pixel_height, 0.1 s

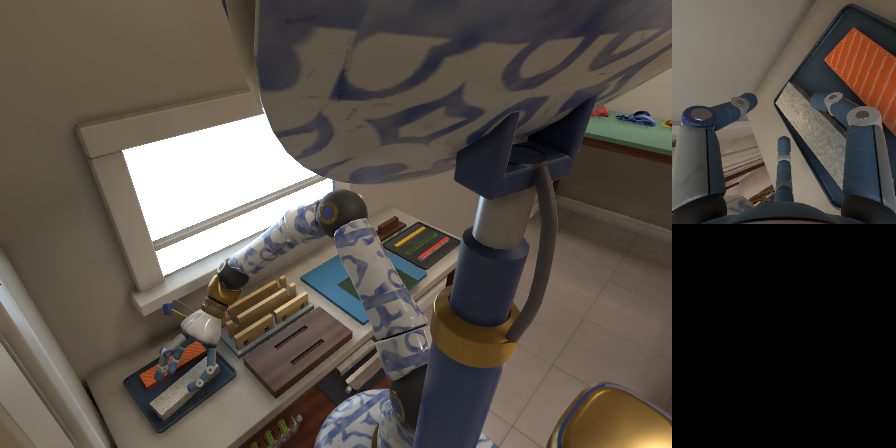R -359 727 533, -46 61 -64, 36 79 50, 68, tips 0 -42 147, 36 21 147, -36 21 147. Base. Camera 798, -1 54 84, 100 1 0

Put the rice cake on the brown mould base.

R176375069500500500501t500500500i500499500m500499500 B500500500
